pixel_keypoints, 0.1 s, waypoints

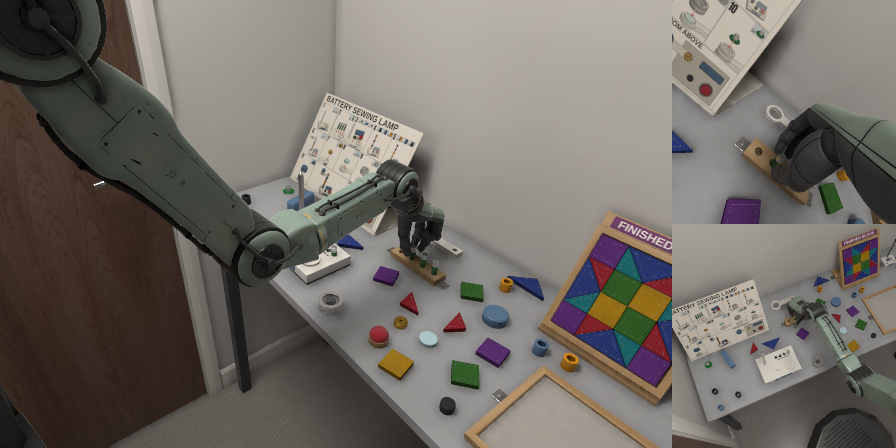R 189 55 1110, -2 84 54, 72 -36 59, 20, tips 19 36 148, 30 75 150, 8 75 150, -13 49 80. Base. Camera 704, 2 -84 -54

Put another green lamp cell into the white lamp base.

R582473504572540506580531502t500503500i500495500m500495500r500500499 B499500500
